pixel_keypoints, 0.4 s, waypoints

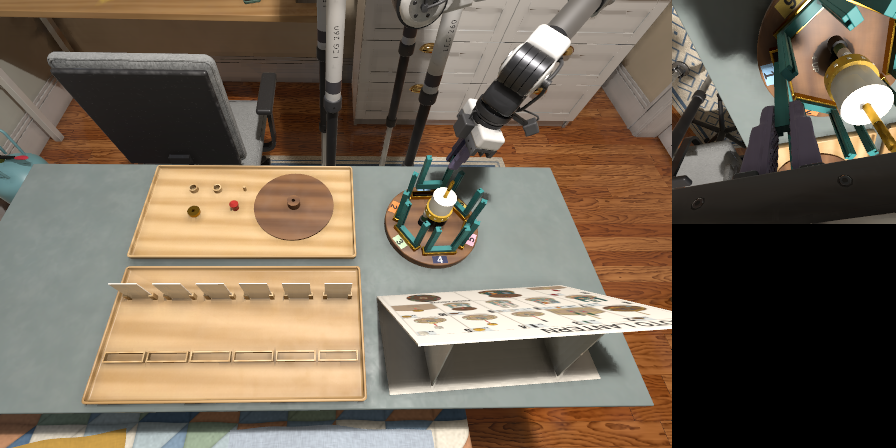R 259 -139 732, -23 51 83, 5 86 -51, 11. Base. Camera 1509, 2 -51 -86

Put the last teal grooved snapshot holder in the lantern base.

R645352524612406517615417525 B500500500
